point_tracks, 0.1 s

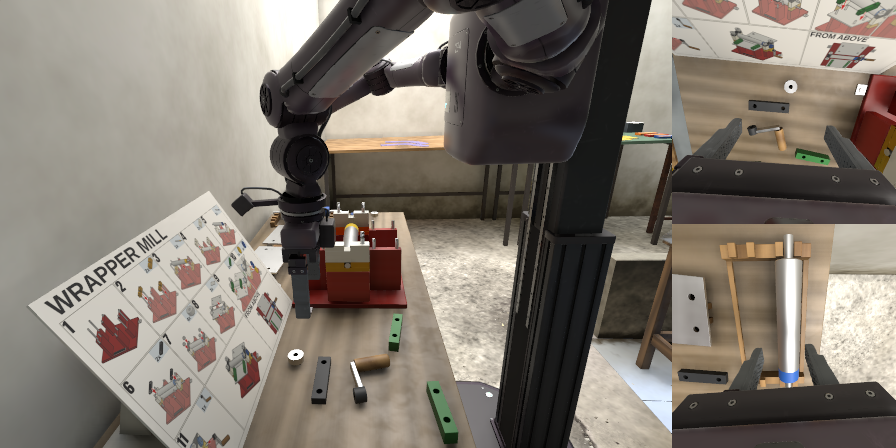R -101 -96 1330, 4 94 34, -2 -34 94, 52. L -43 103 571, 4 94 34, 8 -34 94, 105. Base. Camera 440, -4 -94 -34
0: (305.2, 164.1, 1.289)
1: (307.0, 199.5, 1.296)
2: (308.0, 194.2, 1.364)
10: (302.6, 216.1, 0.531)
11: (313.2, 270.1, 0.630)
12: (301.3, 310.9, 0.513)
base: (0.000, 0.000, 0.000)

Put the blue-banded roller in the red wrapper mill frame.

0: (305.0, 167.3, 1.298)
1: (306.4, 202.4, 1.305)
2: (307.9, 196.8, 1.373)
10: (303.0, 216.0, 0.530)
11: (313.5, 269.9, 0.629)
12: (301.7, 310.8, 0.513)
